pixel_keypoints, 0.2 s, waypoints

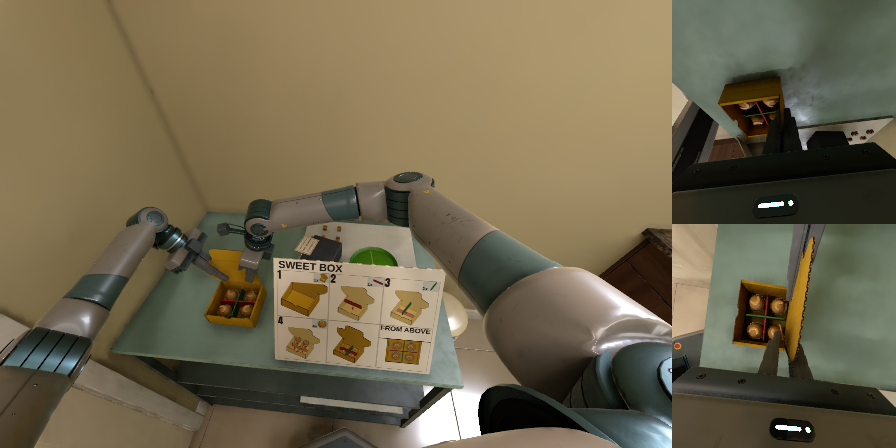R -261 157 761, -33 66 67, 9 -69 72, 15. L -354 165 790, 53 65 55, 9 -69 72, 2. Base. Camera 755, 0 -72 -69

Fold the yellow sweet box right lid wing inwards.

R413539501408578505410568497 L357543500390574496388578505 B500500500
